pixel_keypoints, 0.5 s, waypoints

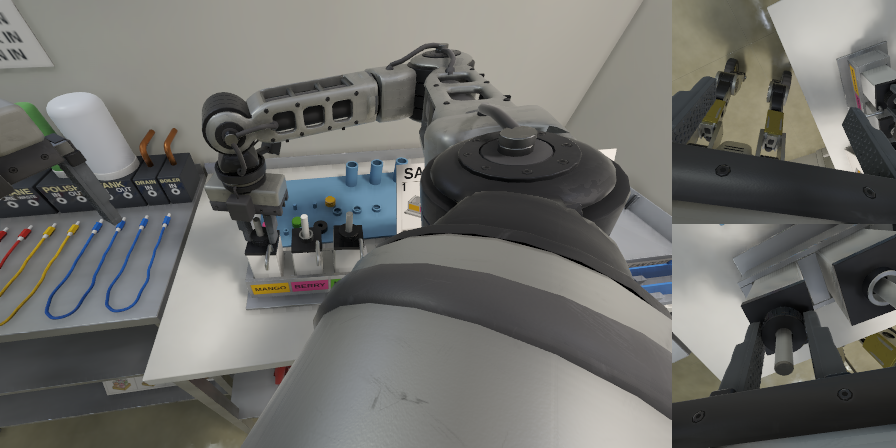R -136 19 502, 0 70 72, 99 8 -8, 34. L -272 25 258, 0 70 72, 49 -62 61, 110. Base. Head -61 46. Camera 537, 0 -70 -72

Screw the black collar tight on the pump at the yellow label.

R409434500406511501443516499
